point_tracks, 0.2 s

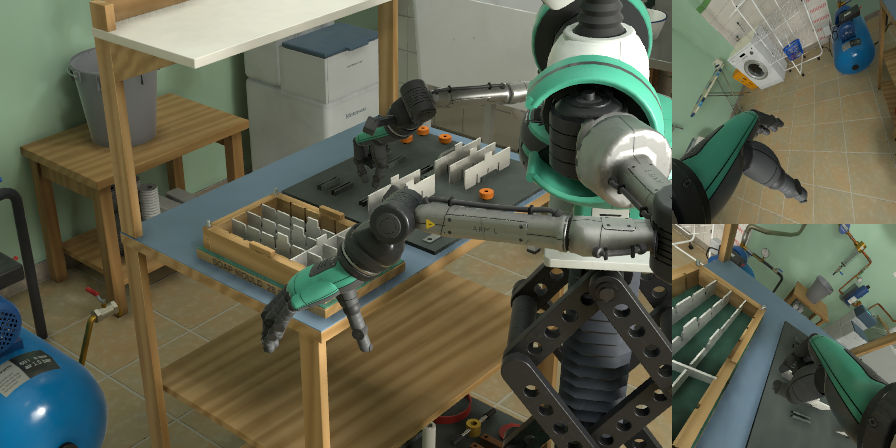R 68 -88 2091, -1 87 49, -67 -37 65, 5, tips 15 33 125, 16 61 126, 6 43 74, -10 40 66, -21 39 59. L -21 147 1361, 3 88 47, 98 8 -20, 96, tips 15 12 123, 21 -106 124, 4 -106 125, -13 -107 122, -28 -104 102. Base. Camera 1833, -3 -88 -47
0: (370.8, 122.4, 2.032)
1: (373.8, 180.4, 2.083)
2: (365.1, 176.1, 2.099)
3: (0.015, 0.033, 0.125)
4: (0.016, 0.061, 0.126)
5: (0.006, 0.043, 0.074)
6: (-0.010, 0.040, 0.066)
7: (-0.021, 0.039, 0.059)
10: (315.7, 256.7, 1.305)
11: (363.2, 342.4, 1.349)
12: (275.4, 333.2, 1.373)
13: (0.015, 0.012, 0.123)
14: (0.021, -0.106, 0.124)
15: (0.004, -0.106, 0.125)
16: (-0.013, -0.107, 0.122)
17: (-0.028, -0.104, 0.102)
base: (0.000, 0.000, 0.000)

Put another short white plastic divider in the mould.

0: (385.0, 115.5, 2.075)
1: (388.8, 172.6, 2.125)
2: (380.0, 168.6, 2.141)
4: (0.015, 0.062, 0.125)
10: (315.6, 256.7, 1.305)
11: (363.1, 342.5, 1.349)
12: (275.3, 333.3, 1.373)
